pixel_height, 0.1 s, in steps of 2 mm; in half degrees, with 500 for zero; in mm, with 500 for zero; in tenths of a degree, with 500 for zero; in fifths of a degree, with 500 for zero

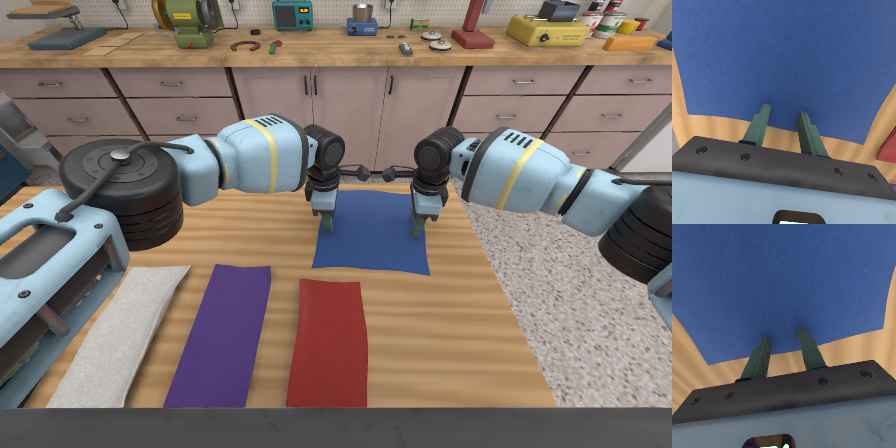R 195 480 421, 1 100 -1, 11 1 99, 39. L -17 482 437, 6 100 0, -10 1 -99, 39. Base. Head 0 49. Camera 1357, 0 75 66, 100 0 0

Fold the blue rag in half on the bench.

R414225436 L329220435500500500499 B500500500
